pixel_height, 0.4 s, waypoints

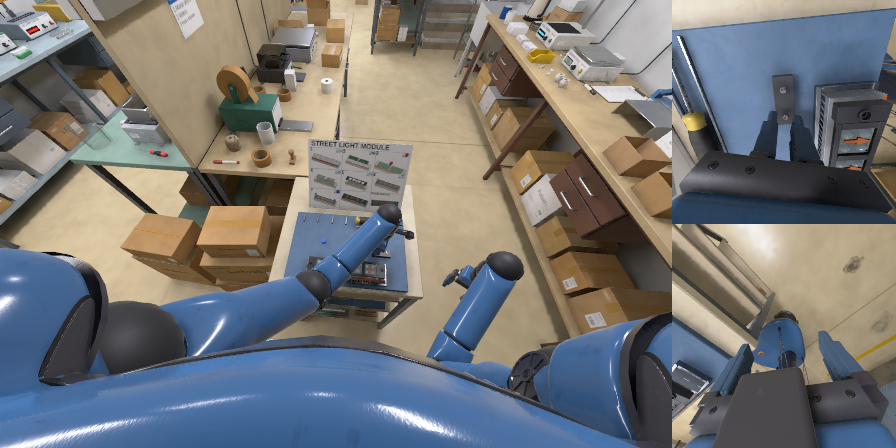R 414 746 208, 0 100 0, 79 0 -61, 94. L 160 782 383, 0 100 0, -35 0 -94, 21. Base. Camera 845, 0 84 54, 100 0 0

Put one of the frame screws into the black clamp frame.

R460291100500501500500 L377249051 B500500500
